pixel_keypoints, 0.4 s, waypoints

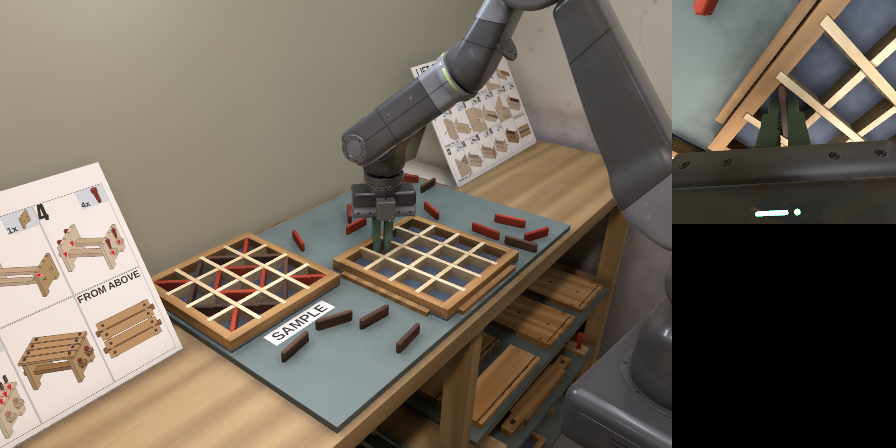R 85 43 1102, 1 89 46, 100 -4 5, 7. Base. Camera 575, -1 -89 -46

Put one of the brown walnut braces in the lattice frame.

R546445500534533500554533500
